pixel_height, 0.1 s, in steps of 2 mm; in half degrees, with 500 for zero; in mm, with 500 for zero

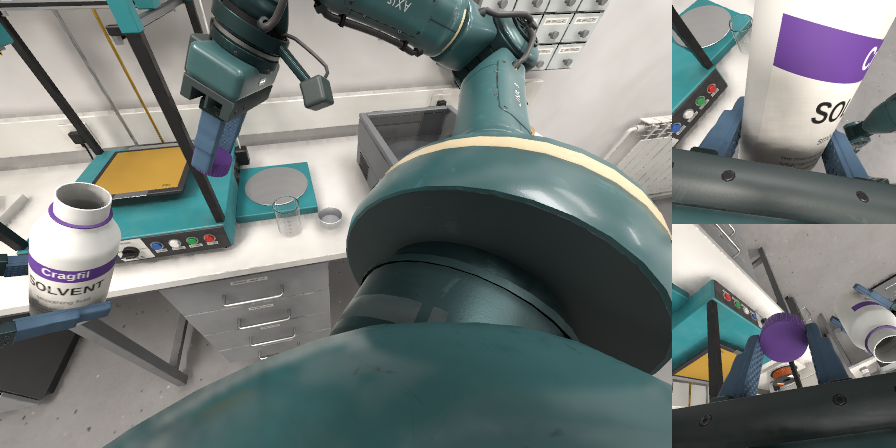R -152 168 286, -51 85 -9, -12 -17 -98, 42. L -307 283 165, 53 62 58, 58 24 -78, 64. Camera 1415, 0 72 69, 100 0 0

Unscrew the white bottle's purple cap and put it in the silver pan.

R246158605486536492490 L102283560505489497490
